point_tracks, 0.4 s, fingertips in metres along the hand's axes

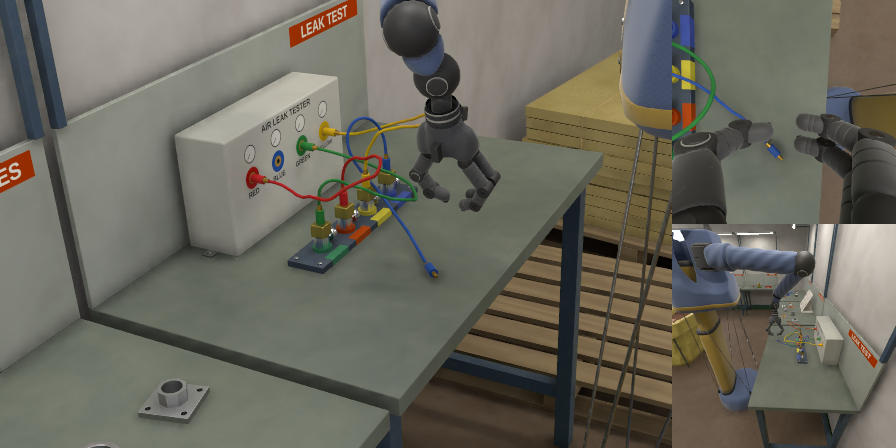R 217 -41 1725, 20 76 61, 85 18 -50, 25, tips 0 -24 159, 15 23 160, -15 23 160. Base. Camera 852, -7 -90 -44
0: (447.0, 145.9, 1.651)
1: (444.3, 198.0, 1.736)
2: (467.0, 202.2, 1.714)
3 thumb: (0.000, -0.024, 0.159)
4 index: (0.015, 0.023, 0.160)
5 middle: (-0.015, 0.023, 0.160)
base: (0.000, 0.000, 0.000)

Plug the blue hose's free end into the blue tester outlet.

0: (444.9, 151.2, 1.644)
1: (437.2, 206.7, 1.722)
2: (461.6, 208.9, 1.706)
5 middle: (-0.015, 0.024, 0.160)
